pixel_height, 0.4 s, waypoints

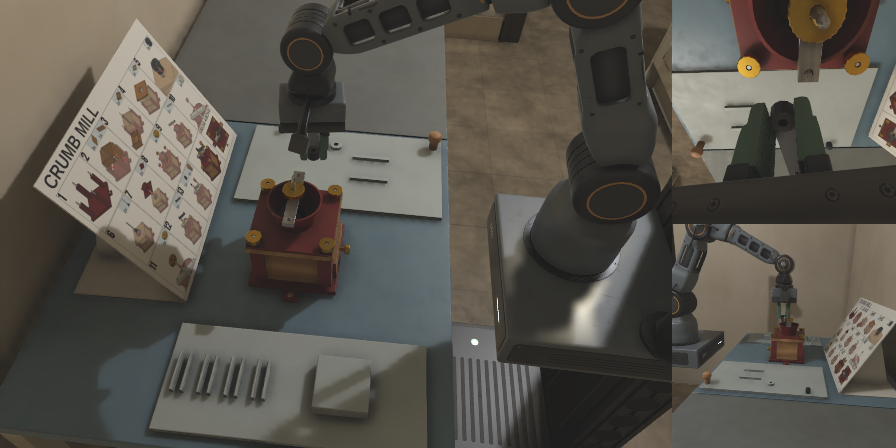R -27 580 646, 0 100 0, -100 0 -4, 19. Base. Camera 782, 1 77 64, 100 -2 0

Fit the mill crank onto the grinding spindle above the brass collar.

R292156234500516500481 B500500500
